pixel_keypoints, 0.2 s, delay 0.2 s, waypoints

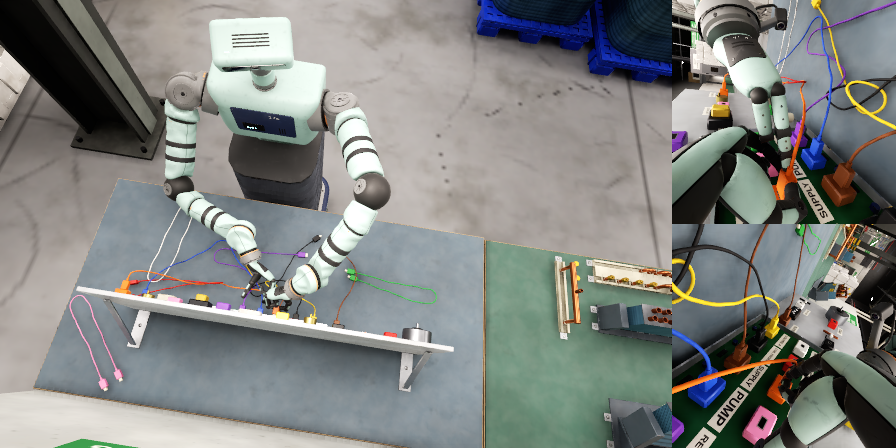R -231 228 1125, -23 97 -2, 97 23 -2, 61, tips 13 -10 103, 14 90 104, 5 37 62. L -182 261 1123, -13 80 58, 98 17 -2, 6, tips 16 -26 91, 16 -52 91, 6 -38 53. Base. Camera 1290, 6 -35 -93

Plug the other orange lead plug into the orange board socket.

R431560496407612496435622496t500500500i498501500m500500500 L440586500442629500436627500t501478486i504519486m500500500 B500500500
